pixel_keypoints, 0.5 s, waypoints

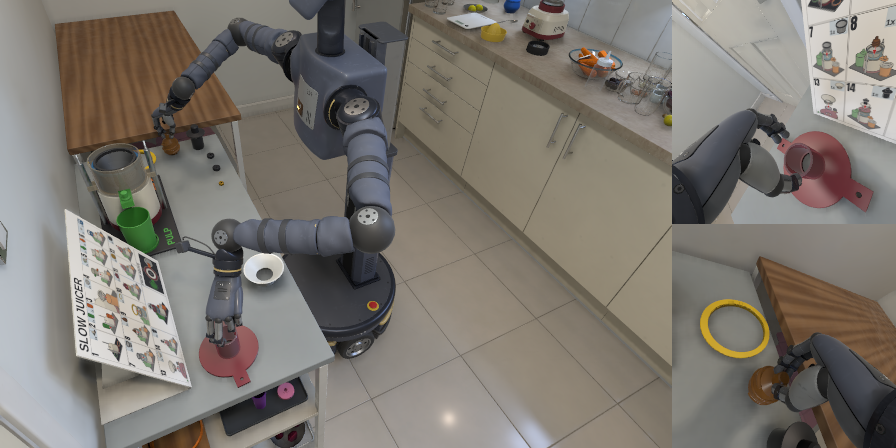R -619 -329 1592, -4 72 69, -95 -25 21, 12, tips 16 32 124, 24 59 125, 6 59 125, -10 40 62, -21 39 56. L -260 236 997, -4 72 70, 6 -69 72, 54, tips 15 -12 125, 24 -82 125, 6 -82 126, -10 -40 66, -21 -39 59. Base. Camera 1718, 4 -72 -69

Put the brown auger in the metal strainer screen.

R317286454328335457323333456t502515495i499492497m500492496r500501494l500501496 L379604500391633497383670502t500500500i500500500m500500500r500500500l500500500 B500500500
